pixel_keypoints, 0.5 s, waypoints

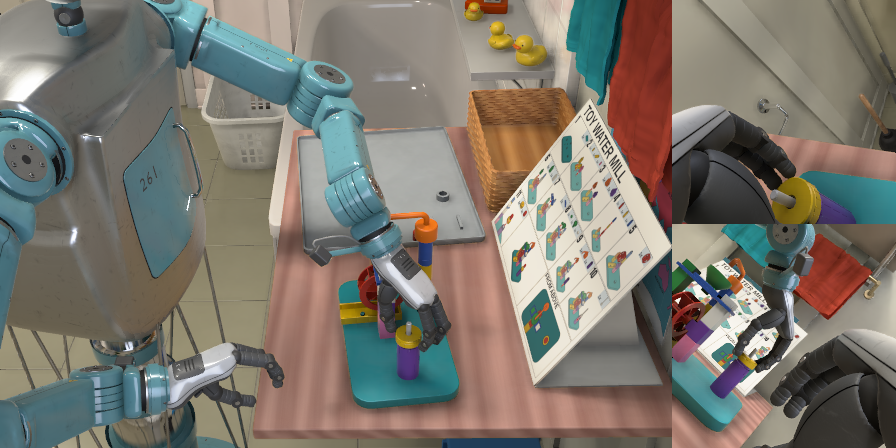R -106 229 1104, 67 47 58, 69 -69 -24, 36, tips 15 21 125, 21 72 125, 5 73 126. L 108 162 1172, 3 81 59, -80 -33 50, 44, tips 15 -17 124, 21 -76 125, 4 -76 125. Base. Camera 930, -4 -81 -59

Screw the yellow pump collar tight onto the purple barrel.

R358695500411760499436725500t500500500i500501500m500500500 L573568500555671477589651522t500501500i500500500m500500500 B500500500
